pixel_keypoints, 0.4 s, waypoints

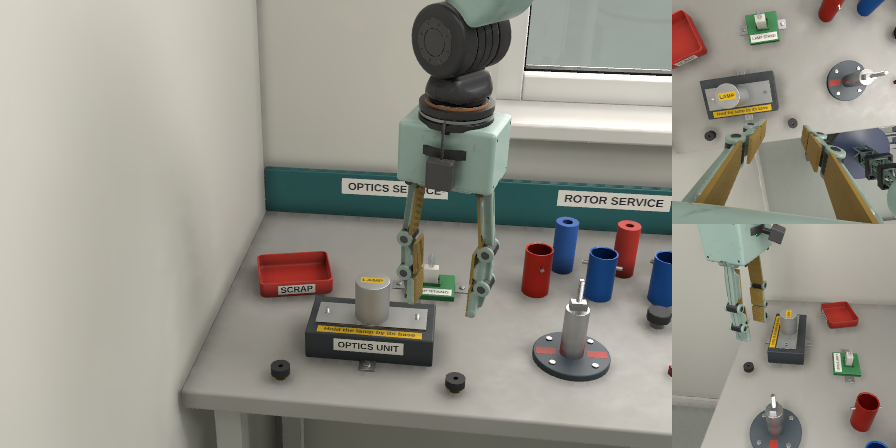R 143 86 1140, 0 89 46, 91 18 -36, 68. Base. Camera 745, 0 -89 -46

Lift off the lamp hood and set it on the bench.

R562424540527540531591548546 B499500500
